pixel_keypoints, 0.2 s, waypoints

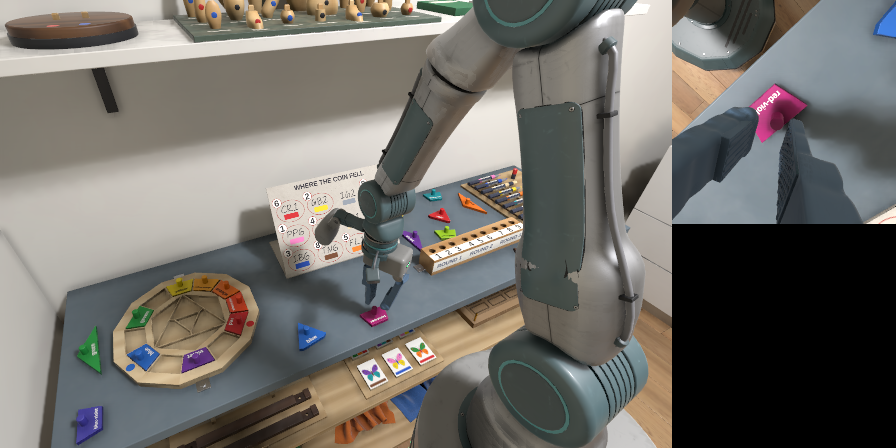R 78 154 787, -3 80 60, -85 -33 40, 22. Base. Camera 1467, 1 -80 -59

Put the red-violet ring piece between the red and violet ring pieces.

R540552511 B500500500
